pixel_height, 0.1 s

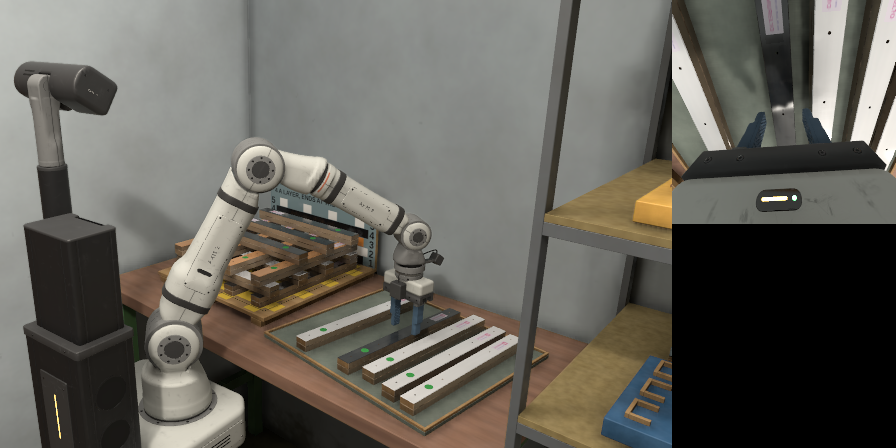R 175 635 1267, -1 100 0, 67 0 -74, 52. Base. Camera 694, 1 30 95, 100 -2 0

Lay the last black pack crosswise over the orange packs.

R404330042 B500500500
